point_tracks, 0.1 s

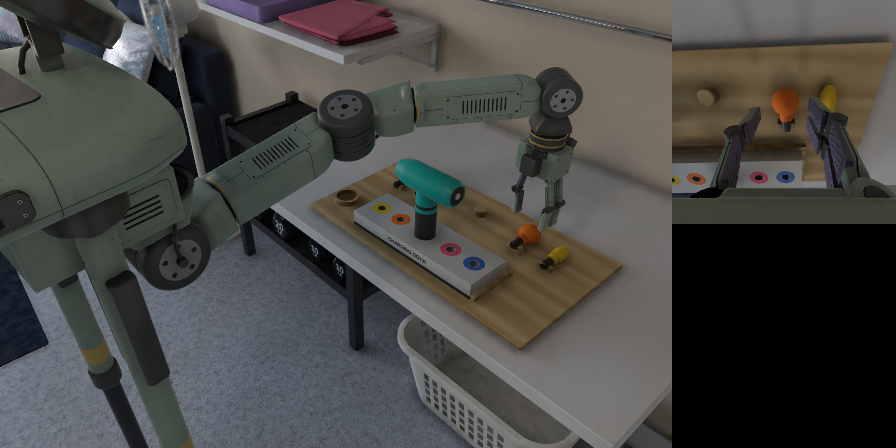R 384 -24 1111, 3 82 58, 60 45 -66, 60. Base. Camera 738, -5 -81 -59
0: (542.6, 156.4, 1.042)
1: (515.0, 202.0, 1.137)
2: (548.8, 219.7, 1.085)
base: (0.000, 0.000, 0.000)

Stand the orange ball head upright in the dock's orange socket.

0: (543.6, 158.9, 1.045)
1: (515.6, 204.6, 1.140)
2: (550.2, 221.7, 1.089)
